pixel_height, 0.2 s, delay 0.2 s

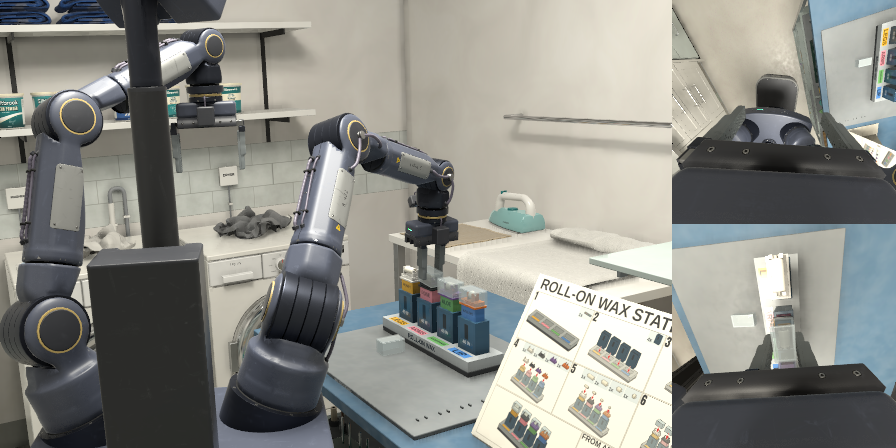R 191 445 1612, -4 100 8, 90 0 44, 31. L -251 165 1451, 0 100 0, 99 0 11, 110. Base. Camera 622, -1 20 98, 100 4 0

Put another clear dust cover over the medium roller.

R429273174496500497496 L210164457 B500500500
